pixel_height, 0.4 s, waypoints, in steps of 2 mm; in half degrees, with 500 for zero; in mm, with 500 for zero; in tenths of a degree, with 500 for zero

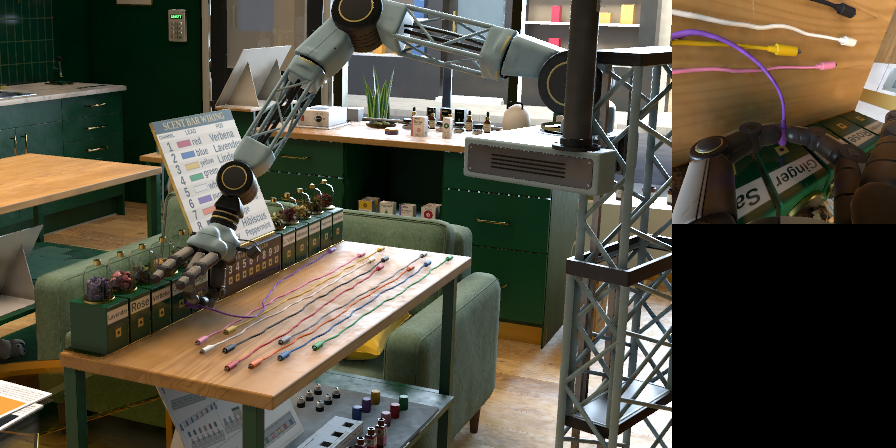R -283 647 2074, -28 86 -44, -36 -52 -78, 4, tips 0 -15 159, 30 126 156, 0 12 160, -30 126 155. Base. Camera 1569, 0 22 98, 100 -2 0

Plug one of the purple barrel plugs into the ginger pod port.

R192303461500498500496t500515489i500500500m500475483r500500500 B500500500
